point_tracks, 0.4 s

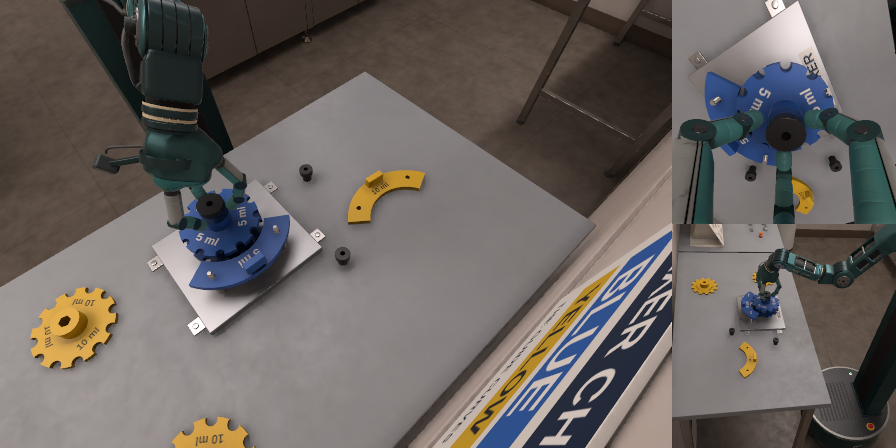R -194 -29 555, 3 52 85, 31 -82 48, 47, tips 0 -33 152, 28 16 152, -26 15 152. Base. Camera 575, -3 -53 -85
0: (178.1, 150.9, 0.453)
1: (198.6, 222.1, 0.539)
2: (219.6, 187.7, 0.572)
3: (0.000, -0.033, 0.152)
4: (0.028, 0.016, 0.152)
5: (-0.026, 0.015, 0.152)
base: (0.000, 0.000, 0.000)

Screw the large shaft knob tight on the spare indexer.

0: (177.1, 150.8, 0.453)
1: (207.9, 211.9, 0.548)
2: (209.0, 197.3, 0.562)
3: (0.000, -0.015, 0.146)
4: (0.004, 0.002, 0.142)
5: (-0.002, 0.001, 0.142)
